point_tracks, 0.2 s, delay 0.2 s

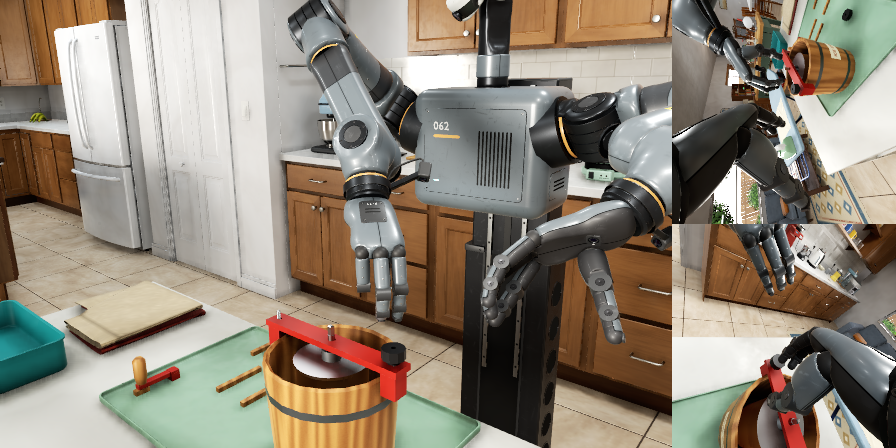R 67 101 747, 3 96 27, 5 27 -96, 48, tips 16 15 124, 26 79 125, 6 80 125, -13 40 66. L 225 101 584, -32 86 -41, 88 10 -47, 96, tips 17 13 122, 29 -106 123, 6 -107 125, -18 -107 121. Camera 576, -3 -96 -26
0: (384.5, 211.6, 0.715)
1: (382.1, 288.8, 0.780)
2: (389.1, 309.1, 0.714)
3: (0.016, 0.015, 0.124)
4: (0.026, 0.079, 0.125)
5: (0.006, 0.080, 0.125)
6: (-0.013, 0.040, 0.066)
10: (567.4, 221.4, 0.633)
11: (612.1, 330.1, 0.557)
12: (494.4, 309.8, 0.611)
13: (0.017, 0.013, 0.122)
14: (0.029, -0.106, 0.123)
15: (0.006, -0.107, 0.125)
16: (-0.018, -0.107, 0.121)

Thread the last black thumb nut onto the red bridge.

0: (368.9, 189.5, 0.821)
1: (364.5, 259.3, 0.886)
2: (376.7, 274.2, 0.821)
3: (0.017, 0.014, 0.124)
4: (0.026, 0.080, 0.125)
5: (0.006, 0.081, 0.125)
10: (566.2, 220.7, 0.634)
11: (610.9, 329.0, 0.558)
12: (493.4, 309.0, 0.612)
14: (0.029, -0.106, 0.124)
